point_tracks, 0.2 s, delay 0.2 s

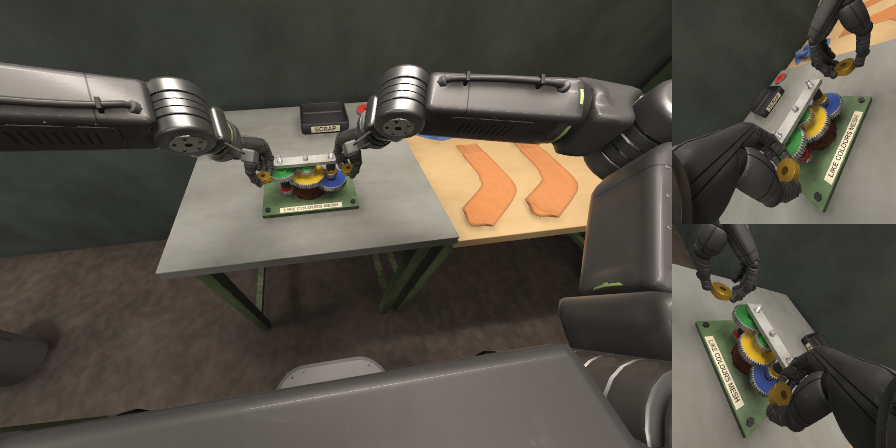R 27 -120 492, -1 59 81, -53 -69 50, 25, tips 13 22 104, 18 60 105, 3 60 105, -11 55 102, -23 57 92. L -155 -100 476, 0 59 81, -28 77 -57, 26, tips 13 -22 104, 18 -60 106, 3 -61 105, -11 -63 102, -23 -57 92. Base. Camera 454, 0 -60 -80
0: (350.4, 114.7, 0.395)
1: (353.0, 174.2, 0.481)
2: (341.5, 162.6, 0.504)
3: (0.013, 0.022, 0.104)
4: (0.018, 0.060, 0.105)
5: (0.003, 0.060, 0.105)
6: (-0.011, 0.055, 0.102)
7: (-0.023, 0.057, 0.092)
10: (243.6, 122.1, 0.379)
11: (257.0, 183.2, 0.463)
12: (267.0, 169.1, 0.489)
13: (0.013, -0.022, 0.104)
14: (0.018, -0.060, 0.106)
15: (0.003, -0.061, 0.105)
16: (-0.011, -0.063, 0.102)
17: (-0.023, -0.057, 0.092)
base: (0.000, 0.000, 0.000)

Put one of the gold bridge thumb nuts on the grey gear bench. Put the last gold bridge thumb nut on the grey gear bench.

0: (373.9, 174.3, 0.421)
1: (370.3, 219.1, 0.509)
2: (363.4, 209.8, 0.525)
3: (0.013, 0.034, 0.101)
4: (0.018, 0.054, 0.104)
5: (0.003, 0.054, 0.104)
10: (232.6, 187.5, 0.399)
11: (249.4, 232.5, 0.486)
12: (255.2, 221.5, 0.505)
13: (0.015, -0.036, 0.100)
14: (0.018, -0.050, 0.103)
15: (0.004, -0.057, 0.104)
16: (-0.011, -0.061, 0.101)
